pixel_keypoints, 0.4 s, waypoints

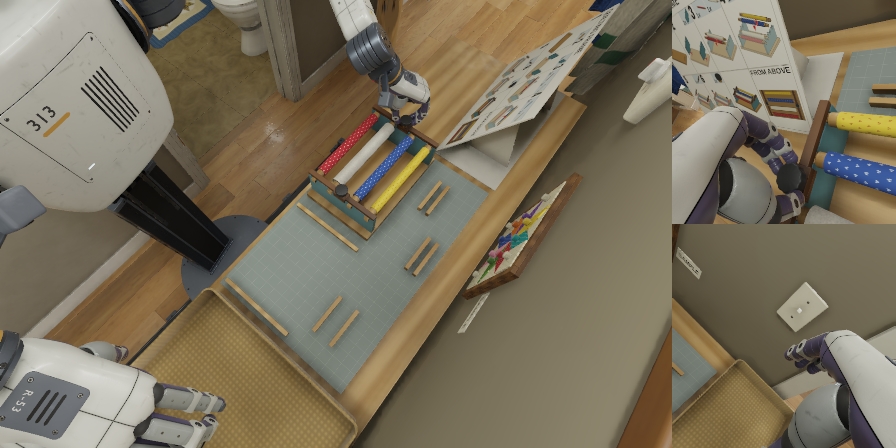R -173 159 333, 2 37 93, 90 41 -18, 96, tips 15 -12 123, 21 106 124, 4 106 125, -13 107 122, -28 104 102. L 172 -258 811, 1 37 93, -99 10 -3, 22, tips 14 -28 124, 24 -65 125, 6 -64 125, -10 -40 59, -21 -40 53. Base. Camera 802, -2 -37 -93

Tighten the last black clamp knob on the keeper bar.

R240757500284695500376779501t500500500 L579287501564340505574347497t503483495i499506498m500507497r500499498l500499498 B500500500
